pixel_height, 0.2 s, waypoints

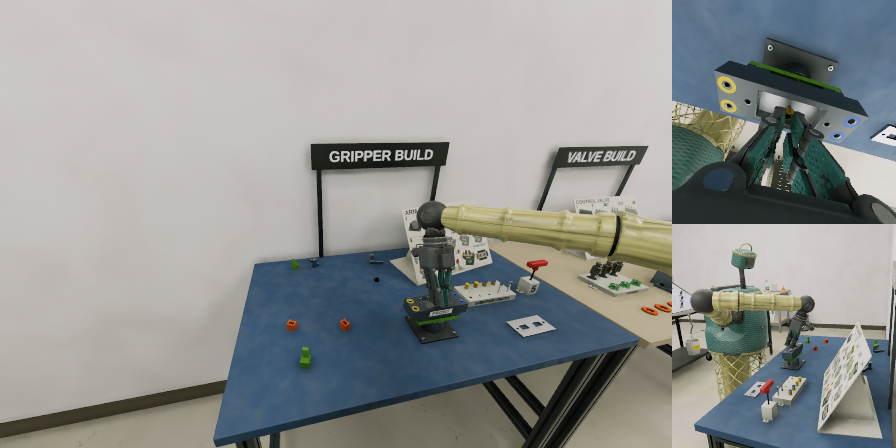R 292 436 499, 8 91 -40, 98 0 20, 10. Base. Camera 559, 0 39 92, 100 0 0

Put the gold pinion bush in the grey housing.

R439299116500500500490 B500500500
